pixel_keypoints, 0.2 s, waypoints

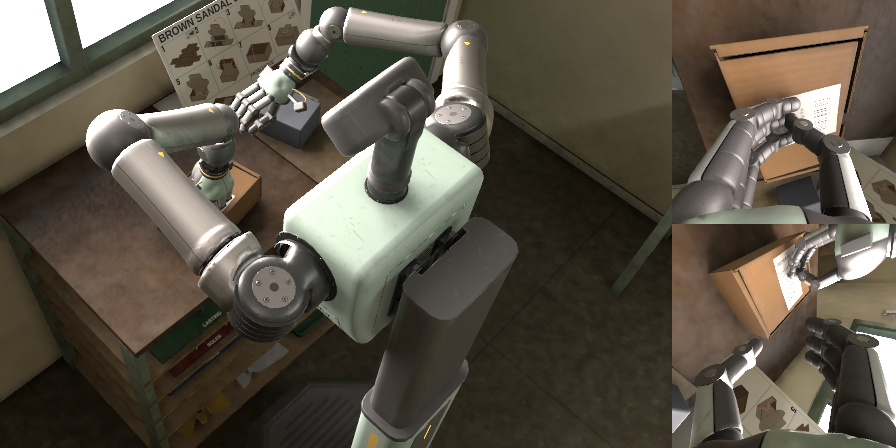R -205 -229 1775, -66 73 17, -41 -16 -90, 50, tips 0 -35 145, 23 33 147, 0 33 147, -23 33 147. L -288 -51 1742, -22 44 87, -70 -69 18, 0, tips 0 8 143, 23 8 141, 0 -4 144, -23 8 141. Base. Camera 2348, 8 -58 -81

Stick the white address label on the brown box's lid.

R444291500419357502402343499t500500500i500500500m500500500r500500500 L376429505369465504374474504t500479488i500500500m500511497r500500500 B500500500
